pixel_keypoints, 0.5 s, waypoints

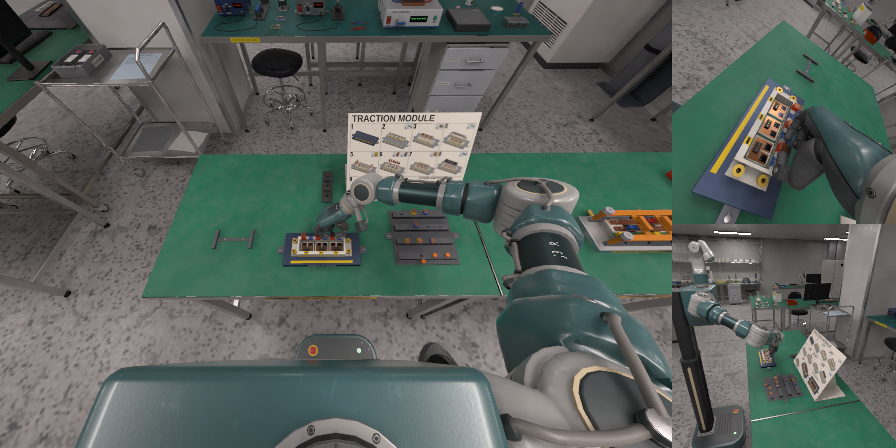R -12 41 720, 6 61 79, -100 1 7, 9, tips 17 30 106, 18 64 108, 6 44 74, -10 40 65, -22 39 59. Base. Head 0 60. Camera 688, 0 -50 -87

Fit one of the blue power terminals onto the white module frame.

R497471446505510451493508455t500501500i500500500m499500500r500500500l501500499 B500500500
